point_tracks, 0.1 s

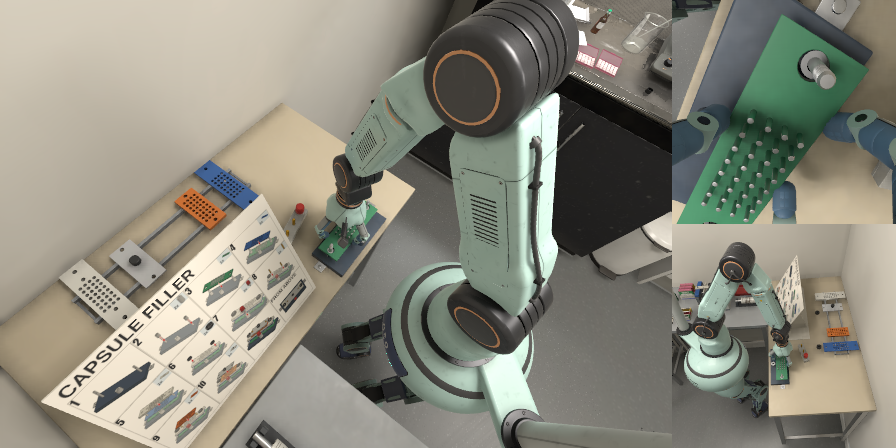R 10 14 869, -12 46 88, -80 -57 19, 66, tips 0 -47 147, 32 19 146, -33 19 146. Base. Camera 812, 13 -47 -87
0: (346.2, 204.2, 0.764)
1: (353.0, 238.5, 0.861)
2: (325.5, 219.0, 0.878)
3: (0.000, -0.047, 0.147)
4: (0.032, 0.019, 0.146)
5: (-0.033, 0.019, 0.146)
base: (0.000, 0.000, 0.000)

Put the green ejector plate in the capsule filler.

0: (345.5, 204.7, 0.763)
1: (349.8, 237.2, 0.862)
2: (327.3, 221.2, 0.875)
3: (0.000, -0.032, 0.145)
4: (0.029, 0.009, 0.144)
5: (-0.029, 0.009, 0.144)
